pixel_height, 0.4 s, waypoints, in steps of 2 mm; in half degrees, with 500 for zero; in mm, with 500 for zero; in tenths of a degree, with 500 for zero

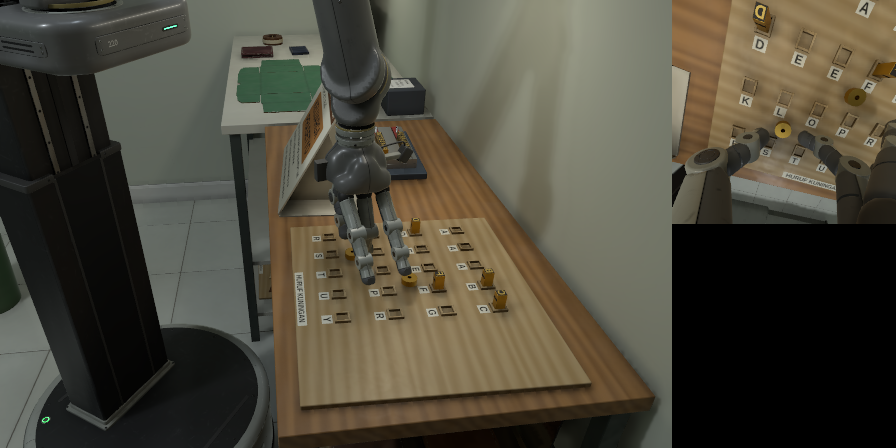R 30 498 763, 0 100 0, 38 0 -93, 38, tips 0 -32 176, 30 125 157, 0 29 178, -30 125 156. Base. Camera 1372, 0 53 85, 100 0 0

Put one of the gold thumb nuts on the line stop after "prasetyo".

R352245427500500500482t500509500i500500500m500490500r500500500 B500500500
